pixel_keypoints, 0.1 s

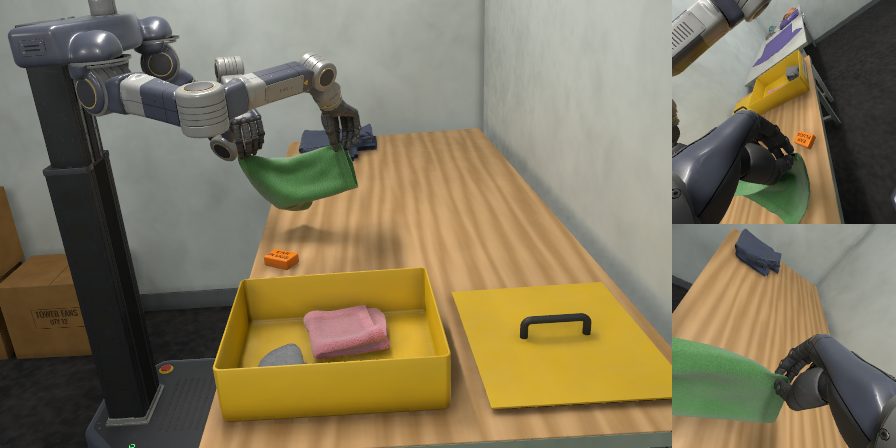R 3 -193 1539, 9 91 41, 35 -41 84, 1, tips 17 43 122, 22 59 125, 4 58 125, -13 53 122, -28 55 109. L -233 -179 1554, 12 96 23, -29 -19 94, 0, tips 16 -44 122, 22 -59 126, 4 -56 124, -12 -53 121, -27 -56 109. Base. Camera 639, -8 -92 -38

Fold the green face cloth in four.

R497309509500382511501379507t500512495i499490497m500496498r500500500l500500500 L401319510408389512409391508t502487494i498512496m500501500r500500500l500500500 B500500500
